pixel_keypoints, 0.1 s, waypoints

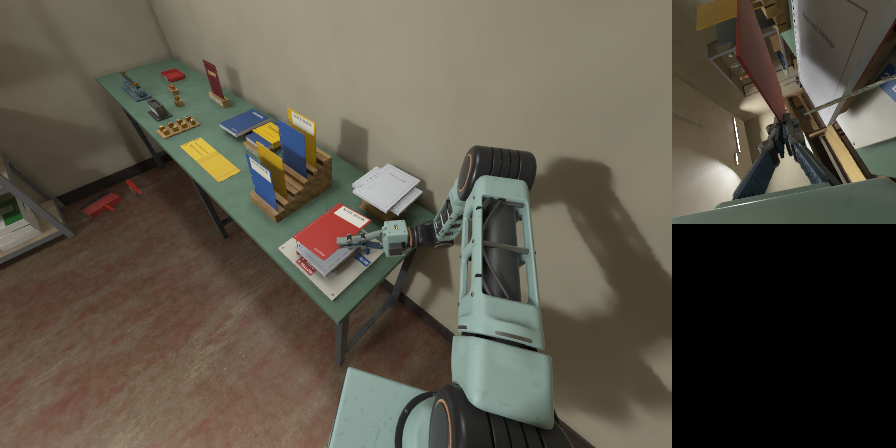R 22 55 778, -99 8 8, 11 72 68, 1. Base. Head 16 50. Camera 759, 0 -64 -77

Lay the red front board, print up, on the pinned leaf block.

R545533538506536542507539534 B500500500 E496500
